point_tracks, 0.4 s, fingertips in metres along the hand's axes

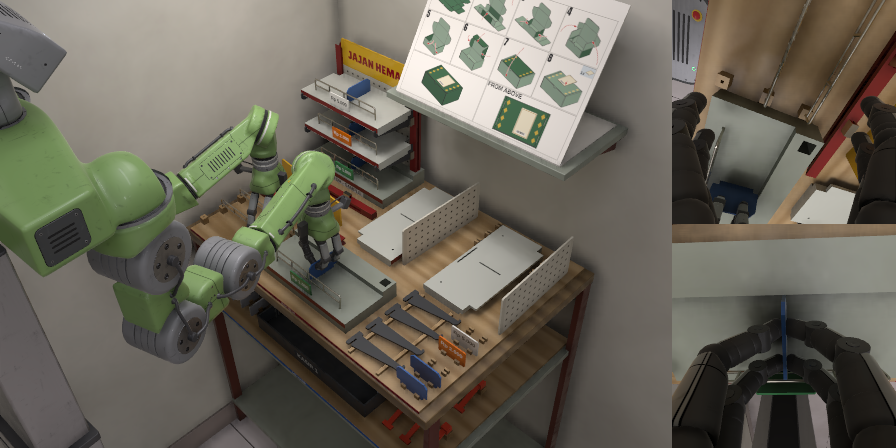R -32 80 1671, 6 75 65, 67 45 -59, 0, tips 18 -6 146, 18 7 145, -18 7 146, -18 -6 146. L -150 -22 1771, 6 76 64, 43 -60 67, 126, tips 18 74 147, 18 -74 146, -18 -74 146, -18 74 146. Base. Camera 2062, -6 -76 -64
0: (316.9, 218.3, 1.592)
1: (318.1, 256.2, 1.677)
2: (323.9, 260.5, 1.665)
3 thumb: (0.018, -0.006, 0.146)
4 index: (0.018, 0.007, 0.145)
5 middle: (-0.018, 0.007, 0.146)
6 ring: (-0.018, -0.006, 0.146)
10: (266.4, 173.7, 1.694)
11: (286.9, 196.3, 1.820)
12: (257.5, 232.5, 1.722)
13 thumb: (0.018, 0.074, 0.147)
14 index: (0.018, -0.074, 0.146)
15 middle: (-0.018, -0.074, 0.146)
16 ring: (-0.018, 0.074, 0.146)
base: (0.000, 0.000, 0.000)

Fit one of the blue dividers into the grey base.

0: (317.2, 221.0, 1.598)
1: (318.3, 258.7, 1.682)
2: (324.1, 263.0, 1.670)
3 thumb: (0.018, 0.017, 0.132)
4 index: (0.018, -0.028, 0.122)
5 middle: (-0.018, -0.028, 0.121)
6 ring: (-0.018, 0.029, 0.121)
10: (266.5, 173.7, 1.694)
11: (286.9, 196.3, 1.820)
12: (257.5, 232.5, 1.722)
13 thumb: (0.018, 0.074, 0.146)
16 ring: (-0.018, 0.074, 0.147)
